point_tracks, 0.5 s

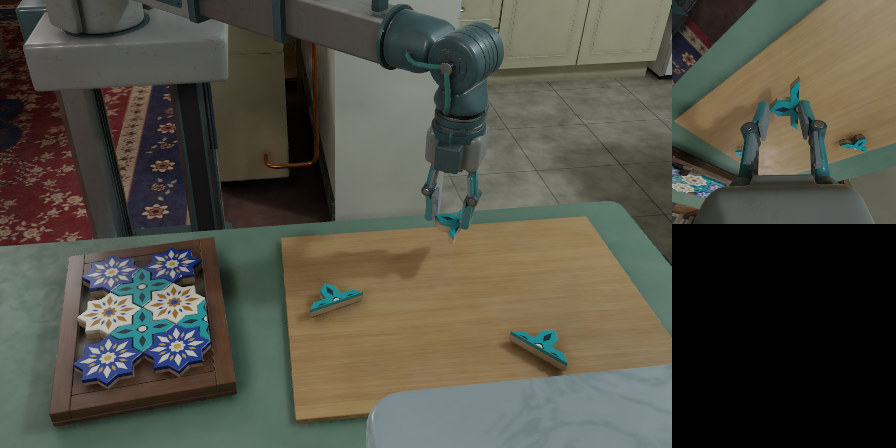R 158 -17 968, 1 81 59, 91 24 -33, 38. Camera 637, 0 -81 -59
0: (456.5, 135.1, 0.897)
1: (428.5, 206.4, 0.977)
2: (468.4, 215.8, 0.958)

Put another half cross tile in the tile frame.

0: (346.6, 148.5, 0.870)
1: (328.3, 223.8, 0.944)
2: (363.5, 227.1, 0.938)
